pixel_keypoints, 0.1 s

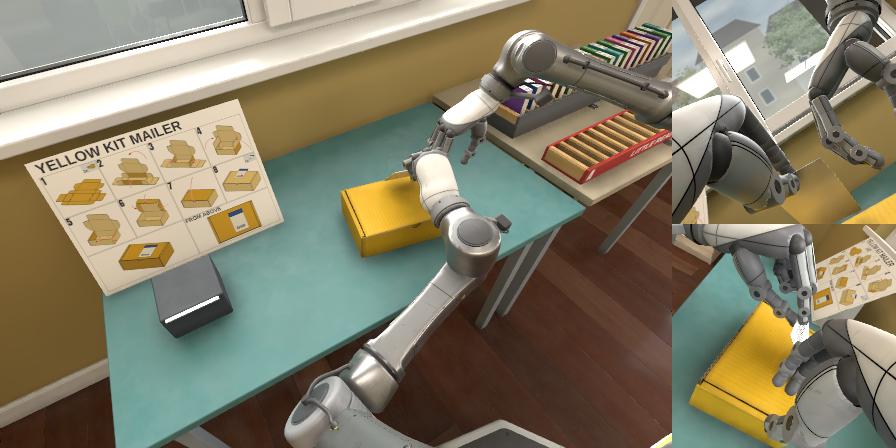R 262 -138 776, 7 69 72, -97 22 -11, 29, tips 15 28 134, 25 73 135, 7 74 136, -12 74 131. L 165 -114 726, -19 -20 96, 21 95 24, 0, tips 18 -44 133, 18 -55 135, 7 -48 68, -11 -47 60. Base. Camera 649, -7 -66 -75

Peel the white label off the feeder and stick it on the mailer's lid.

R628330500629402501606408500t500500500i500500501m500500500r500500500 L608421500t500489496i502512495m500500500r500500500 B500500500
